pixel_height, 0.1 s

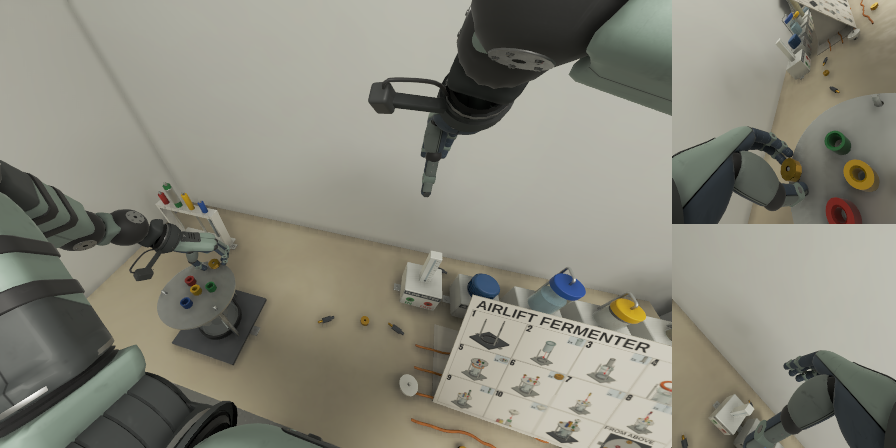R 135 204 301, 0 100 0, 27 0 96, 81, tips 13 -10 103, 18 89 104, 3 90 105, -11 90 102. L -313 521 347, 0 100 0, -88 0 -47, 33, tips 13 -16 104, 20 -62 105, 6 -62 105, -8 -34 56. Base. Camera 717, 0 73 68, 100 0 0

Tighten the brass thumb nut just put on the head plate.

R427168512 L213262196500446500500t500500500i500500500r500500499 B500500500
